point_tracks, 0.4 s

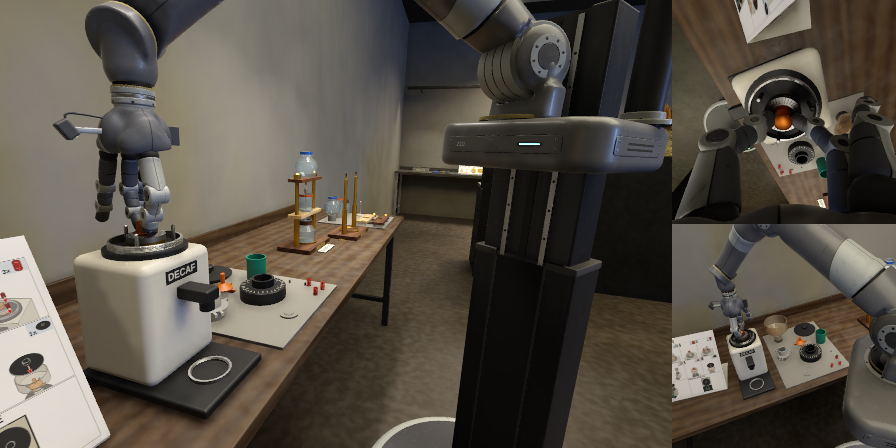R -318 -8 563, -4 98 21, -76 -16 63, 19, tips 0 -23 175, 30 102 174, 0 19 178, -30 96 176. Base. Camera 388, 3 -98 -21
0: (136.4, 143.4, 0.539)
1: (147.3, 219.9, 0.551)
2: (137.7, 216.2, 0.576)
3: (0.000, -0.023, 0.175)
4: (0.030, 0.102, 0.174)
5: (0.000, 0.019, 0.178)
6: (-0.030, 0.096, 0.176)
base: (0.000, 0.000, 0.000)

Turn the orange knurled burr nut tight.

0: (137.5, 143.5, 0.541)
1: (139.5, 219.3, 0.554)
2: (147.6, 216.5, 0.577)
3: (0.000, -0.001, 0.166)
4: (0.030, 0.108, 0.170)
5: (0.000, -0.016, 0.160)
